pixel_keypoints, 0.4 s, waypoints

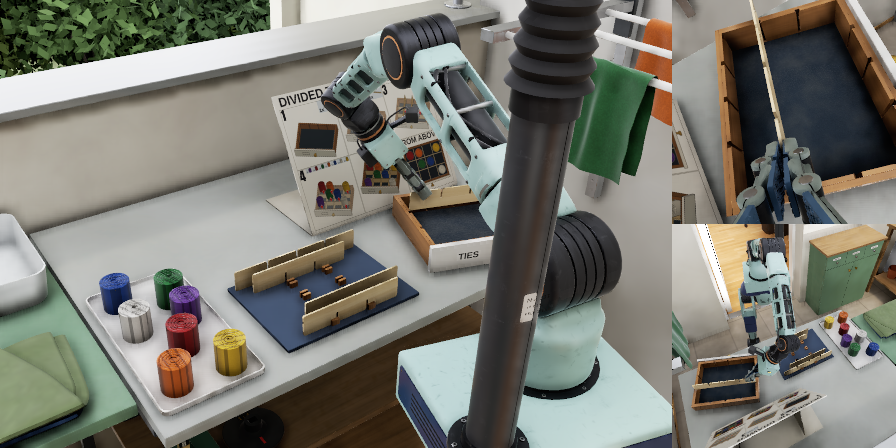R 177 -72 1514, 58 60 56, 28 50 -82, 2. Base. Camera 816, 1 -86 -51

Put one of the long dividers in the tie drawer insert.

R552407508582458506585463510 B500500500
